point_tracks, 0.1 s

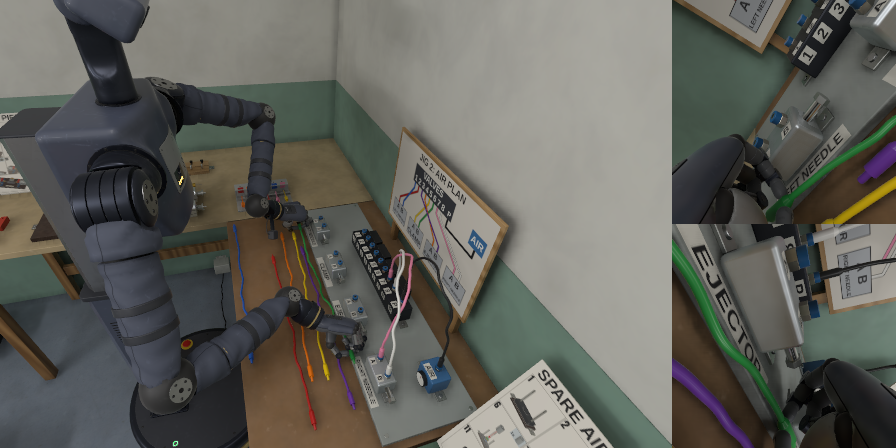R 43 338 906, 32 94 8, 94 -33 11, 1, tips 18 34 106, 19 57 107, 7 44 70, -10 41 62, -21 40 56. L -126 14 1262, 6 47 88, -94 32 -10, 1, tips 17 -34 106, 18 -57 108, 7 -44 67, -10 -41 60, -21 -40 54. Base. Camera 843, 4 -78 -63
0: (337.1, 311.9, 0.896)
1: (348.1, 356.9, 0.905)
2: (355.9, 353.8, 0.907)
3: (0.018, 0.034, 0.106)
4: (0.019, 0.057, 0.107)
5: (0.007, 0.044, 0.070)
6: (-0.010, 0.041, 0.062)
7: (-0.021, 0.040, 0.056)
10: (294.1, 210.1, 1.156)
11: (296.7, 228.0, 1.261)
12: (302.4, 226.1, 1.263)
13: (0.017, -0.034, 0.106)
14: (0.018, -0.057, 0.108)
15: (0.007, -0.044, 0.067)
16: (-0.010, -0.041, 0.060)
17: (-0.021, -0.040, 0.054)
base: (0.000, 0.000, 0.000)

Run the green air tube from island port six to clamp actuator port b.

0: (337.1, 313.2, 0.899)
1: (348.0, 358.1, 0.907)
2: (355.3, 355.3, 0.909)
3: (0.019, 0.036, 0.106)
4: (0.019, 0.054, 0.106)
6: (-0.010, 0.040, 0.062)
7: (-0.021, 0.040, 0.057)
10: (294.4, 210.1, 1.156)
11: (297.1, 227.9, 1.261)
12: (302.5, 226.1, 1.263)
13: (0.016, -0.035, 0.105)
14: (0.019, -0.054, 0.107)
15: (0.007, -0.044, 0.068)
16: (-0.010, -0.041, 0.059)
17: (-0.021, -0.041, 0.055)
